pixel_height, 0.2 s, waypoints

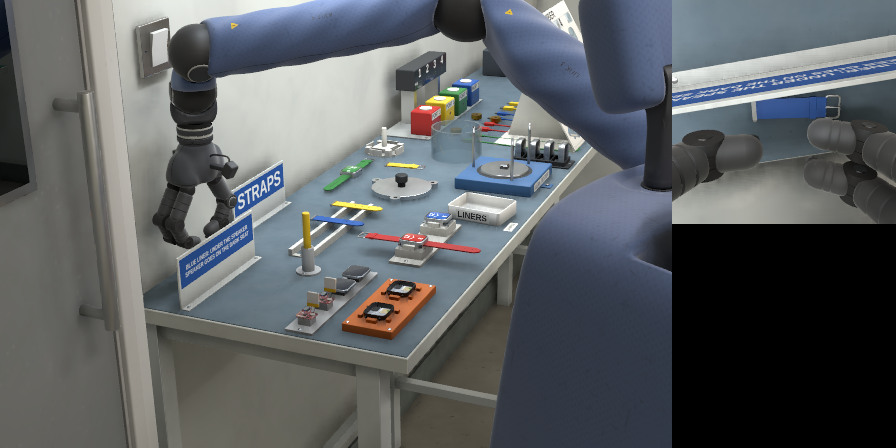R -258 703 1781, -4 100 1, -62 -2 -78, 28, tips 0 -26 158, 15 25 160, -15 25 161. Base. Camera 768, -1 36 93, 100 3 0

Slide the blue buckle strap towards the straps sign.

R199243059500500500490t500505500i500495499m500494499 B500500500
